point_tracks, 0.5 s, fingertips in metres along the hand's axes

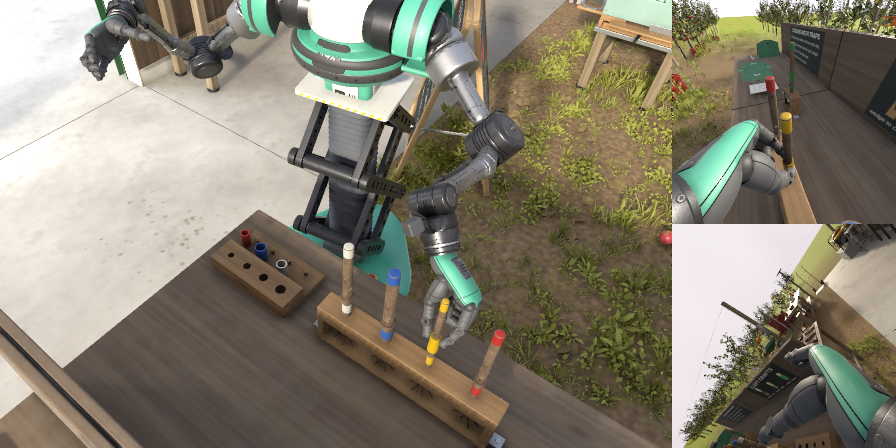R -428 -346 1051, 66 52 -54, -75 54 -39, 96, tips 15 -12 123, 21 106 124, 4 106 125, -13 107 122, -28 104 102. L 166 183 873, -34 89 31, -79 -45 41, 5, tips 16 -33 124, 15 -62 126, 6 -44 70, -10 -41 62, -21 -40 56. Base. Camera 953, 0 -69 -73
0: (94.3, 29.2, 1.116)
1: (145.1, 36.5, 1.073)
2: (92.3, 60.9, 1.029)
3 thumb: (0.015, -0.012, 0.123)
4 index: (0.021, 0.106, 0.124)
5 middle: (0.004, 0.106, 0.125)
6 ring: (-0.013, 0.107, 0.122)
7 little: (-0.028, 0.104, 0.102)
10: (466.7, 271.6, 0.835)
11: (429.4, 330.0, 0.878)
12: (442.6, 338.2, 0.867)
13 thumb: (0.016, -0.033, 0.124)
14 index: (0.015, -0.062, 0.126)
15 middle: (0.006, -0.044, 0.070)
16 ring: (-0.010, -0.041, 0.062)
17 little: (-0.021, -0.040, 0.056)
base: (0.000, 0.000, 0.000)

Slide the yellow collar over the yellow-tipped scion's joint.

0: (94.3, 29.2, 1.116)
1: (145.1, 36.6, 1.073)
2: (92.3, 61.0, 1.028)
10: (466.9, 271.4, 0.837)
11: (429.3, 329.3, 0.880)
12: (443.3, 338.0, 0.869)
13 thumb: (0.016, -0.031, 0.124)
14 index: (0.015, -0.063, 0.125)
